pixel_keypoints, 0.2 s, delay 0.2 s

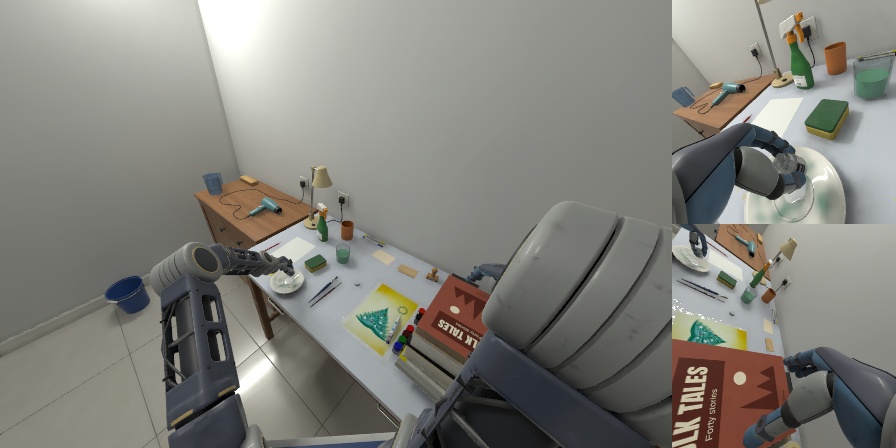R 359 172 551, 0 83 55, -5 -55 83, 81, tips 13 -10 103, 18 89 104, 3 90 105, -11 90 102. L -201 208 986, 42 70 58, 21 54 -81, 21, tips 13 -23 104, 20 -56 106, 5 -57 105, -8 -36 47. Camera 796, 0 -83 -56

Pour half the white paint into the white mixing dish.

R664548500657629500633579500 L454553444463585456463578444t501489497i499506498m500506498r500500500
